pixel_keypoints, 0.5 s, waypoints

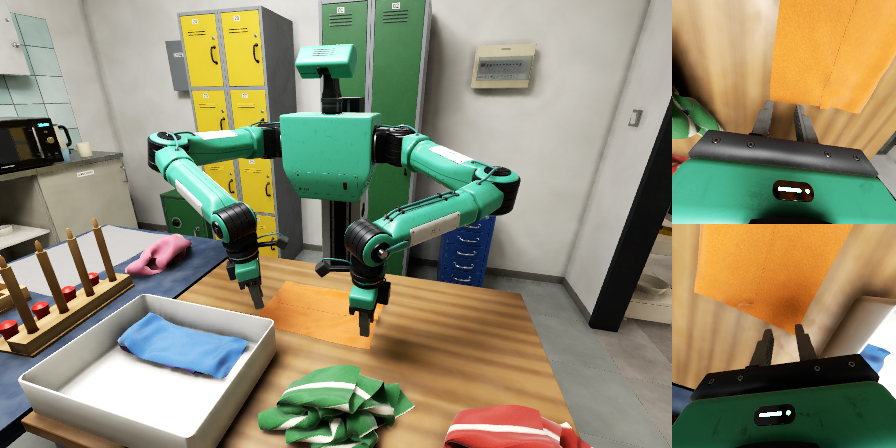R -189 181 772, 13 88 45, 26 40 -88, 32. L 67 217 691, 4 88 48, 31 -47 83, 32. Base. Camera 516, 0 -93 -38

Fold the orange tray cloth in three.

R415567506427620501416640503 L530599514531653504526678502 B500500500
